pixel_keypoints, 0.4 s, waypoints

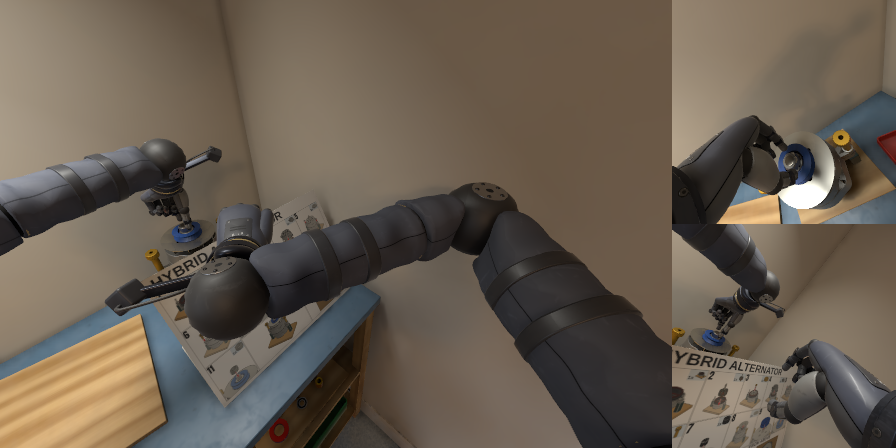R -156 33 458, -12 32 94, -18 -94 29, 32, tips 15 14 124, 15 79 126, 6 44 74, -10 40 66, -21 39 59. L -378 -9 661, 0 79 61, 75 40 -53, 18, tips 15 -24 125, 15 -70 125, 7 -43 74, -10 -40 66, -21 -39 60. Base. Camera 618, 0 -80 -60

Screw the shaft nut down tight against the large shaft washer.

R390494499409547501407509498t500500500i500500500m500500500r500500500l500500499 L329430503351500501344491501t500501499i500500500m500500500r500500499l500500500 B500500500
